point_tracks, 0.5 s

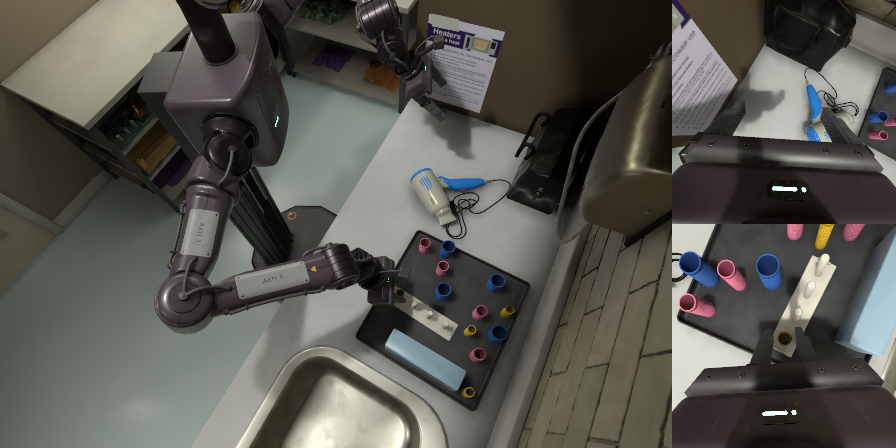R 166 175 950, 60 40 70, -9 90 -44, 30. L 280 -333 979, 72 39 57, -14 89 -42, 110. Base. Camera 1907, -12 -44 -89
0: (375.0, 277.4, 0.867)
1: (399.5, 281.6, 0.961)
2: (399.3, 300.7, 0.939)
10: (413.0, 69.3, 0.911)
11: (439.7, 116.4, 0.952)
12: (440.8, 79.7, 1.007)
base: (0.000, 0.000, 0.000)

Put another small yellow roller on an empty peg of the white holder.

0: (401.0, 286.9, 0.821)
1: (423.9, 289.9, 0.916)
2: (424.3, 311.1, 0.893)
10: (413.1, 69.3, 0.911)
11: (439.8, 116.4, 0.952)
12: (440.9, 79.7, 1.007)
